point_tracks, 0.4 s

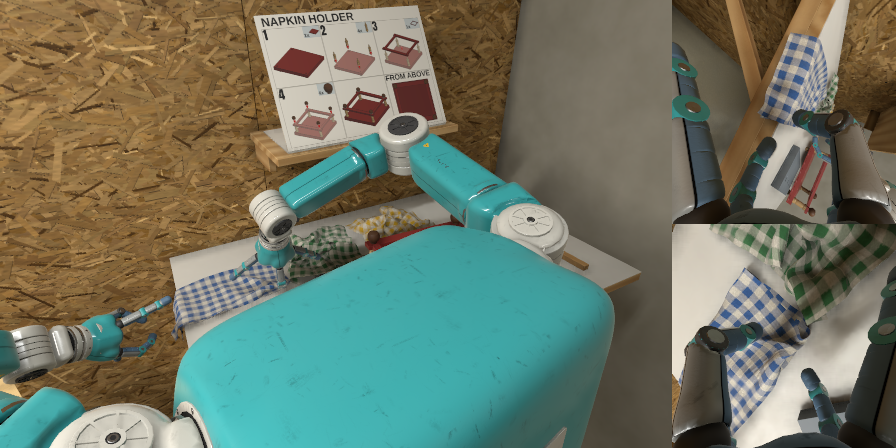R -135 102 948, -9 56 82, 31 80 -52, 55, tips 0 -34 124, 96 0 108, 0 34 124, -96 0 109. L -378 208 830, 45 4 89, -60 -73 34, 26, tips 0 20 123, 94 0 110, 0 -20 123, -92 0 112. Base. Camera 603, -4 -87 -49
0: (273.5, 240.0, 0.849)
1: (271.5, 254.3, 0.967)
2: (279.3, 282.4, 0.929)
3: (0.000, -0.034, 0.124)
4: (0.096, 0.000, 0.108)
5: (0.000, 0.034, 0.124)
6: (-0.096, 0.000, 0.109)
10: (85.1, 340.4, 0.724)
11: (139.6, 318.4, 0.838)
12: (149.9, 337.3, 0.823)
13: (0.000, 0.020, 0.123)
14: (0.094, 0.000, 0.110)
15: (0.000, -0.020, 0.123)
16: (-0.092, 0.000, 0.112)
base: (0.000, 0.000, 0.000)

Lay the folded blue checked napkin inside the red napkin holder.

0: (261.4, 234.9, 0.852)
1: (265.6, 253.4, 0.969)
2: (264.7, 281.9, 0.921)
3: (0.000, -0.035, 0.123)
4: (0.097, 0.000, 0.108)
5: (0.000, 0.035, 0.124)
6: (-0.095, 0.000, 0.109)
10: (85.1, 340.4, 0.724)
11: (139.6, 318.4, 0.838)
12: (149.9, 337.2, 0.823)
14: (0.097, 0.000, 0.107)
16: (-0.096, 0.000, 0.108)
base: (0.000, 0.000, -0.001)
